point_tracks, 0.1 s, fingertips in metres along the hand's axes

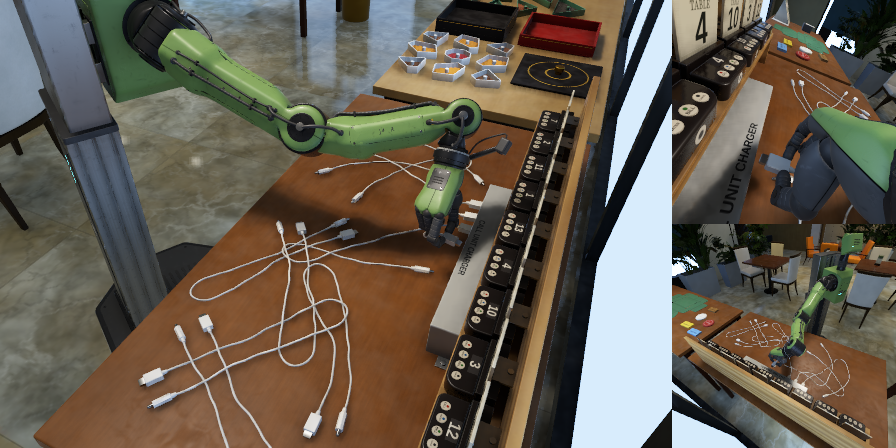R 201 30 979, 15 82 55, -62 51 -59, 6, tips 17 32 106, 19 61 108, 6 46 62, -10 43 56. Base. Camera 1536, 1 -76 -65
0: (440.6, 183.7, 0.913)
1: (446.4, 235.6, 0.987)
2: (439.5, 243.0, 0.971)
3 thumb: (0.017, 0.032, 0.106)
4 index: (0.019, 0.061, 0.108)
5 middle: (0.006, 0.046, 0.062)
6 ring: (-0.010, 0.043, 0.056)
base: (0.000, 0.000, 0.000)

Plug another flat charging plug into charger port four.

0: (440.2, 182.7, 0.913)
1: (445.4, 235.6, 0.985)
2: (440.0, 241.3, 0.973)
3 thumb: (0.017, 0.039, 0.103)
4 index: (0.020, 0.052, 0.103)
base: (-0.015, 0.000, 0.063)
